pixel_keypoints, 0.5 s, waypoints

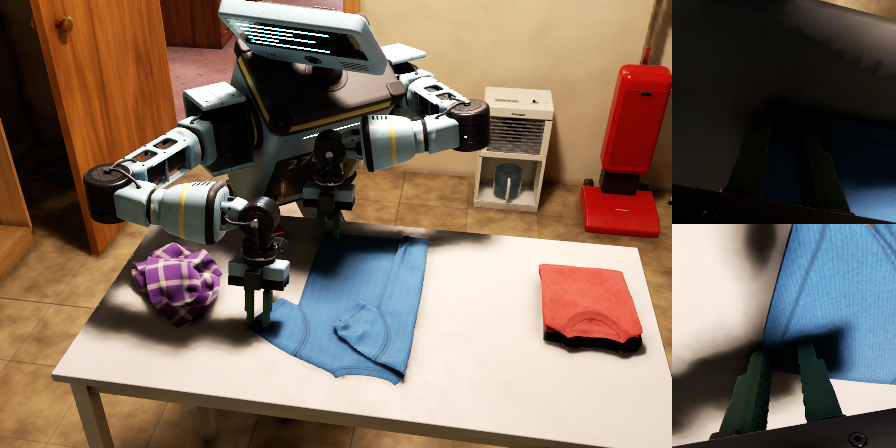R -154 188 1460, -4 96 28, 98 10 -18, 22. L -16 24 1700, -1 91 41, 98 9 -17, 22. Base. Camera 1813, -1 -83 -56

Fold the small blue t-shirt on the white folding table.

R425557500418642500432644501 L495444500501517501488515499 B500500500
